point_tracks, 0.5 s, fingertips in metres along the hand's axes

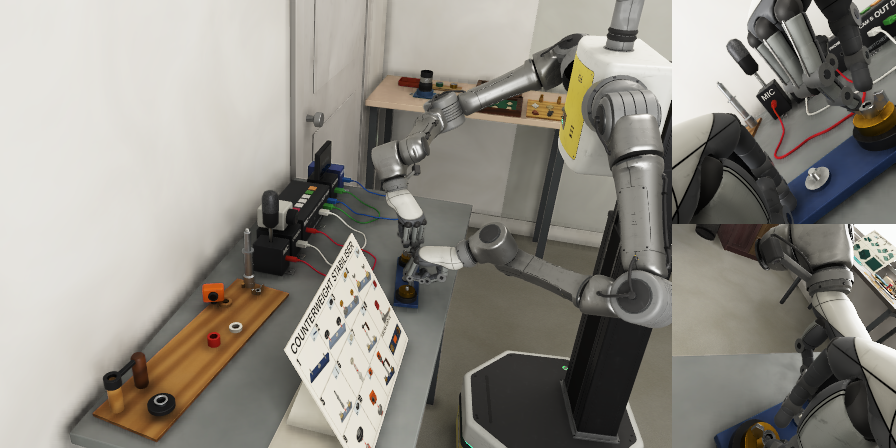R 190 57 1624, -3 88 47, 44 44 -78, 4, tips 16 36 132, 18 65 134, 7 47 79, -11 43 70. L 193 148 1544, -37 78 51, 91 42 1, 0, tips 22 -47 87, 18 -58 134, 6 -47 80, -11 -43 71. Base. Camera 1703, 3 -88 -48
0: (412.9, 203.4, 1.568)
1: (406.2, 242.9, 1.634)
2: (411.1, 247.1, 1.615)
3 thumb: (0.016, 0.036, 0.132)
4 index: (0.018, 0.065, 0.134)
5 middle: (0.007, 0.047, 0.079)
6 ring: (-0.011, 0.043, 0.070)
10: (435.6, 246.3, 1.484)
11: (417.3, 285.2, 1.545)
12: (409.9, 281.8, 1.544)
13 thumb: (0.022, -0.047, 0.087)
14 index: (0.018, -0.058, 0.134)
15 middle: (0.006, -0.047, 0.080)
16 ring: (-0.011, -0.043, 0.071)
base: (0.000, 0.000, 0.000)

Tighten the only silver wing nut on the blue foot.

0: (412.5, 207.5, 1.573)
1: (405.1, 246.1, 1.641)
2: (411.4, 251.6, 1.617)
3 thumb: (0.015, 0.031, 0.134)
4 index: (0.016, 0.070, 0.135)
5 middle: (0.007, 0.047, 0.080)
6 ring: (-0.011, 0.043, 0.071)
10: (435.2, 250.9, 1.489)
11: (418.2, 290.0, 1.549)
12: (410.7, 286.7, 1.549)
14 index: (0.021, -0.042, 0.128)
